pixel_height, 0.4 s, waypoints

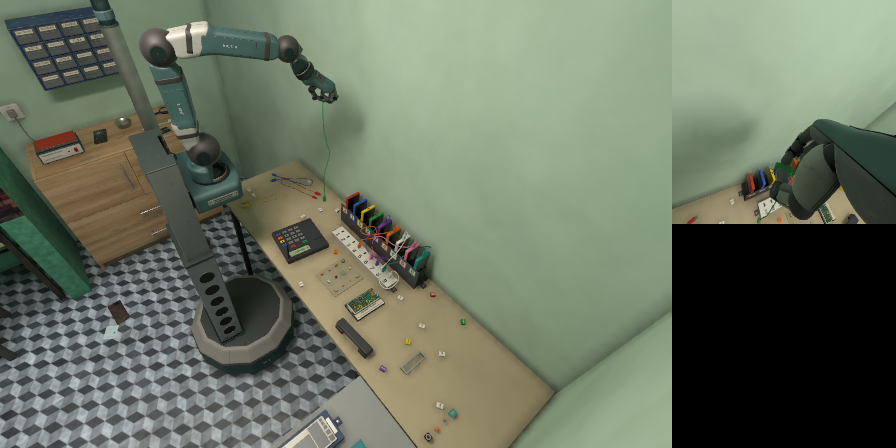R -36 617 1180, -4 94 34, 98 11 -19, 1, tips 17 37 107, 18 59 108, 6 45 63. Base. Camera 1249, 1 73 69, 100 -1 0

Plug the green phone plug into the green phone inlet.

R322101633500500500499t504523485i506477481m500500500 B500500500
